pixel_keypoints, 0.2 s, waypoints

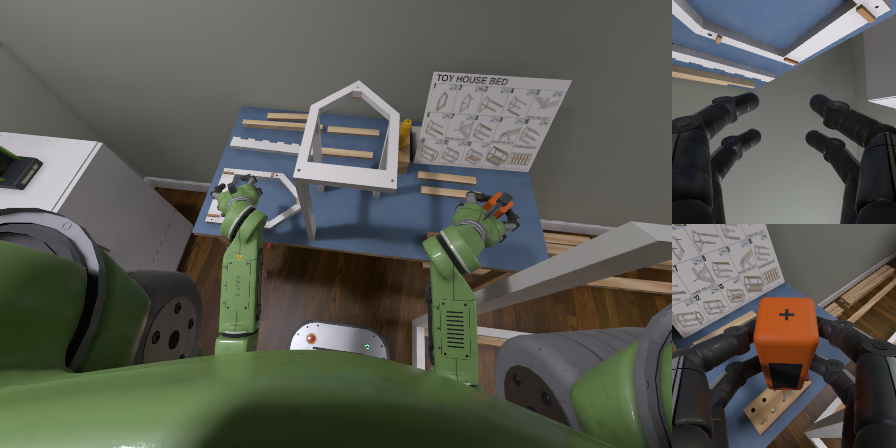R 355 -30 614, 66 -32 68, 68 65 -35, 35, tips 18 -23 144, 18 28 147, -18 26 146, -18 -24 144. L -278 -99 747, -38 -40 83, -89 41 -21, 42, tips 19 29 147, 18 -29 146, -18 -29 146, -18 29 146. Base. Camera 810, 0 -44 -90

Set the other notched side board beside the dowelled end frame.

R639502489647468486662484495t500536480i500444462m500446463r500551466 L403467500390451501410441499t500500500i500500500m500501500r500501500 B500500500
